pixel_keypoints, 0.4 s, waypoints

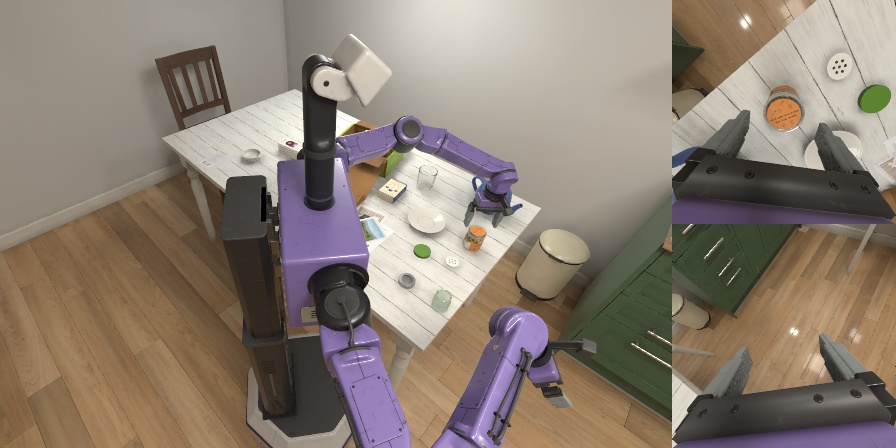R 452 317 726, 62 61 50, -10 69 -72, 94. L 515 -5 1240, -4 71 70, -100 -3 -2, 91. Base. Camera 966, 4 -71 -70

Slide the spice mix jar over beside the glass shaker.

R695689500 L651472521624509519655509519 B500500500
